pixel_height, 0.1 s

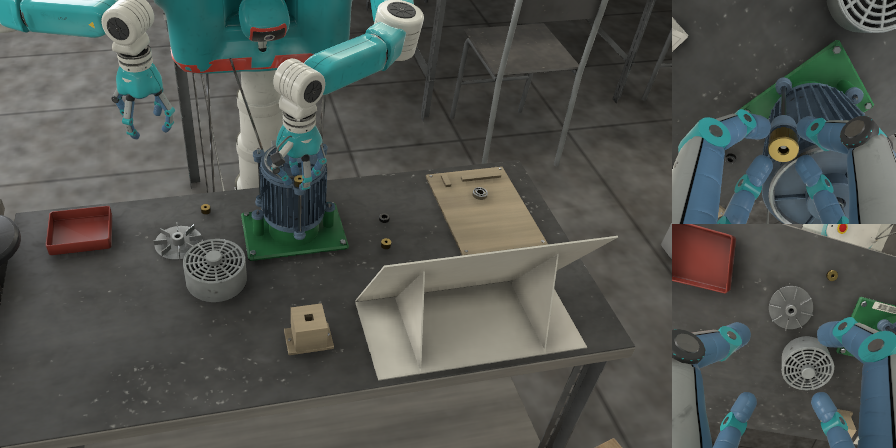R -336 817 1141, 0 100 1, 94 0 -33, 66, tips 0 -40 123, 39 0 123, 0 40 123, -40 0 123. L -40 895 1079, 0 100 0, -93 0 -36, 30, tips 0 22 123, 22 0 123, 0 -21 123, -22 0 123. Base. Camera 1118, 2 69 73, 100 -4 0

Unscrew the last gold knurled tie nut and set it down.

R145120301500500500501t500500500i500500500m500500500r500500500 L299177223500555500499t500499500i500500500m500500500r500500500
